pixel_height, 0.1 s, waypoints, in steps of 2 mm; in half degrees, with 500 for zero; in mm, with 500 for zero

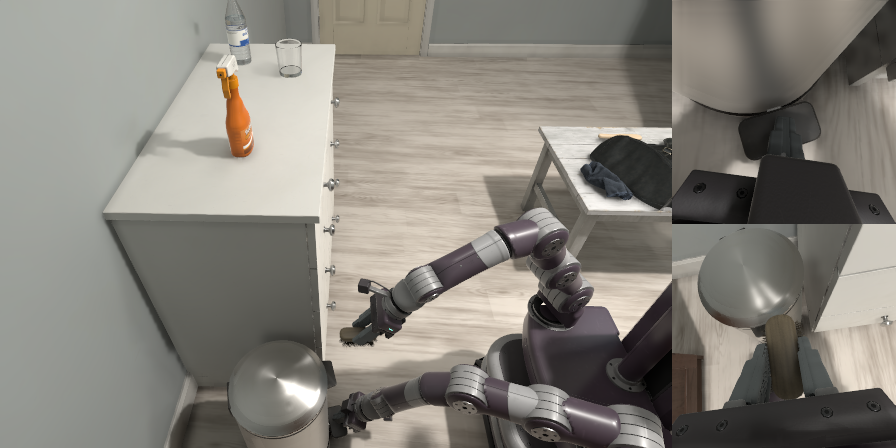R 50 897 562, -58 82 0, 1 1 100, 33. L -3 1328 533, -56 81 14, 24 0 97, 0. Camera 1389, -1 69 72, 100 1 0

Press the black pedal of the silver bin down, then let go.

R359331246501501500491 L338420023501500500501
